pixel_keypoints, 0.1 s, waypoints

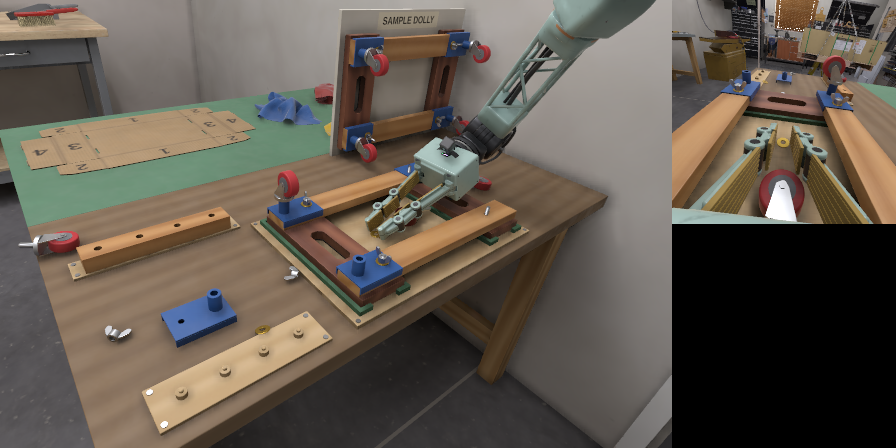R 95 -1 870, -74 61 -28, -62 -46 64, 25. Base. Camera 1297, 7 -84 -54

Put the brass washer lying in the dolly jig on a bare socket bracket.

R583450501550506504538493498 B500500500
